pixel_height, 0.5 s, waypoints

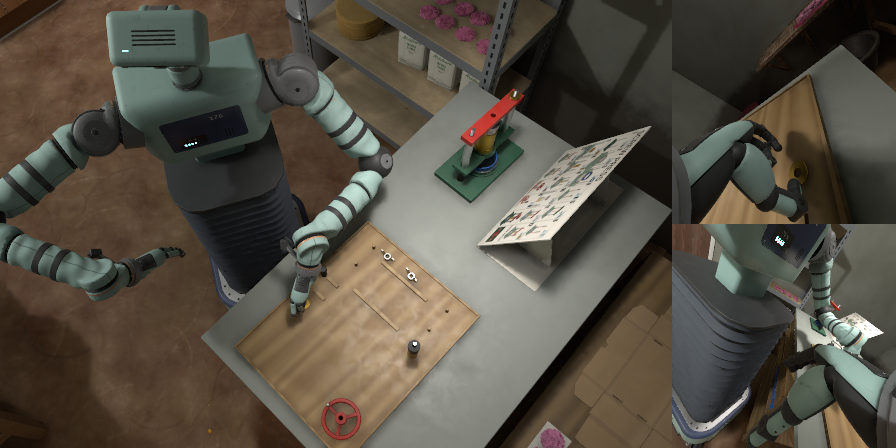R -504 1270 545, -7 96 26, 86 -7 51, 81, tips 13 -10 103, 18 89 104, 3 90 105. L -171 1415 487, 0 100 0, 28 0 96, 27, tips 13 -12 90, 13 -67 91, 5 -37 63. Base. Camera 1447, -5 89 45, 100 6 0

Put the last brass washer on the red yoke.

R161262177500500500500 L302301032500498500501t499501500i500500500m500500500 B500500500
